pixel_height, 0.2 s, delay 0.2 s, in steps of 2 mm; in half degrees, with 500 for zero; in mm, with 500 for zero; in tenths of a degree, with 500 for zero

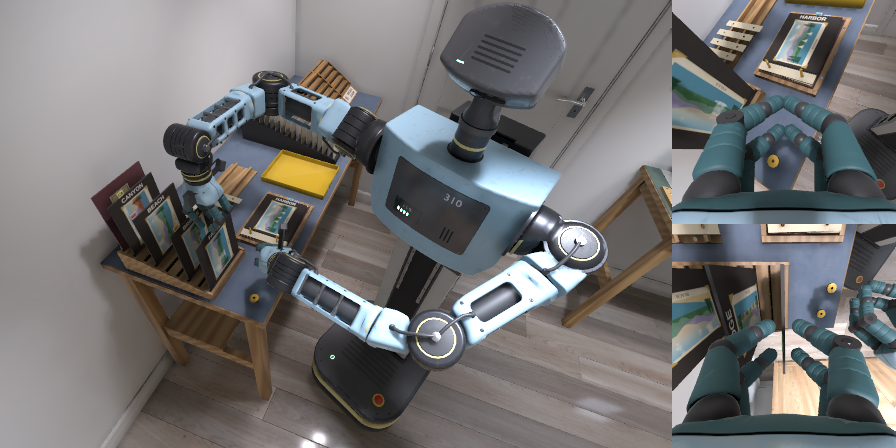R -238 635 565, 4 100 -1, 95 -5 -32, 16, tips 19 -16 131, 19 16 131, -19 16 131, -19 -16 131. L -94 728 546, -26 66 71, 96 23 14, 0, tips 19 6 130, 19 -7 130, -19 -6 130, -19 7 130. Base. Camera 1667, 8 73 67, 99 -11 0

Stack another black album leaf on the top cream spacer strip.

R212225507500500500488t500507497i500489496m500490496r500510496 L270253469t500499499i500504499m500503498r500496499 B500500500
